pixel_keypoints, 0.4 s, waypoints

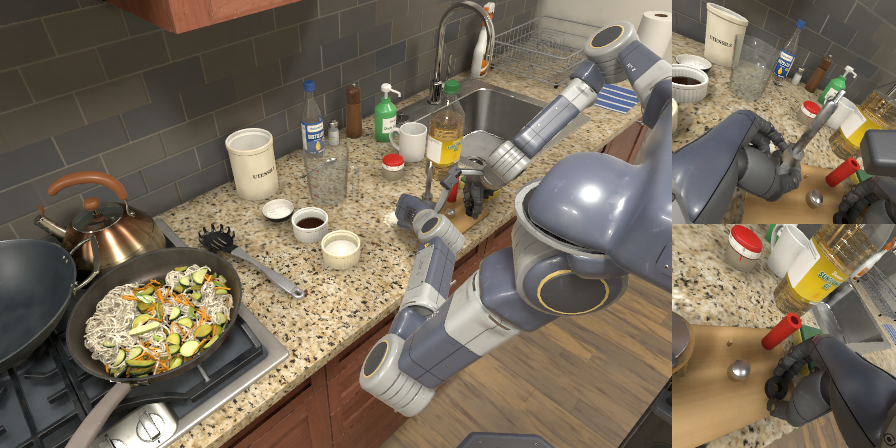R 348 -42 1177, 5 77 64, -2 -64 77, 27, tips 15 21 125, 24 63 126, 6 62 126, -10 40 66, -21 39 60. L 214 -49 1105, 51 -10 86, 83 34 -45, 16, tips 18 -25 124, 16 -69 125, 6 -44 67, -10 -41 60, -22 -40 54. Base. Camera 759, -4 -77 -64

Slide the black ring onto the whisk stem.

R642412497636476503633467491t502522495i499492497m500490496r500500495l501501496 L568477503591473506583469500t498492498i500506499m500499496r499499497l500499497 B500499500
